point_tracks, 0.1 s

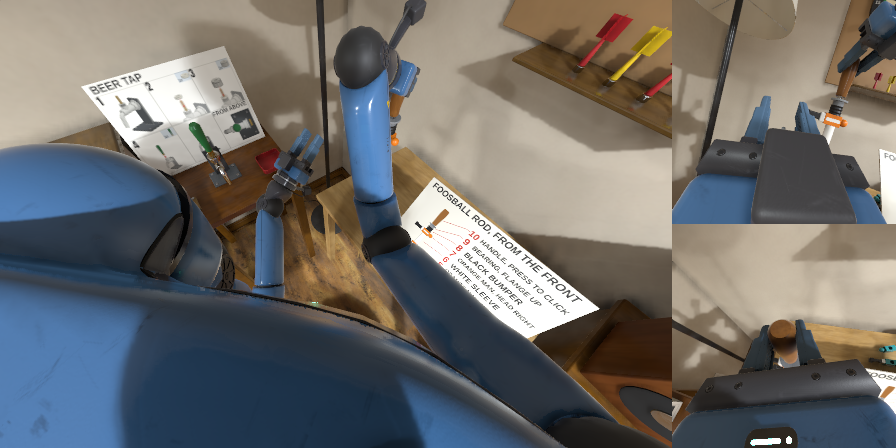R 147 -317 496, 50 -37 78, 81 51 -28, 33. L -65 -237 615, 54 -84 -7, 75 52 -42, 37. Base. Camera 731, 0 -49 -87
0: (383.7, 71.3, 0.402)
1: (391.0, 76.1, 0.504)
2: (412.4, 83.9, 0.489)
10: (288.3, 174.0, 0.624)
11: (318.7, 140.5, 0.603)
12: (304.0, 133.1, 0.627)
base: (0.000, 0.000, 0.000)

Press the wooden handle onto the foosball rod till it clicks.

0: (383.4, 72.5, 0.404)
1: (392.8, 77.9, 0.504)
2: (410.1, 84.2, 0.492)
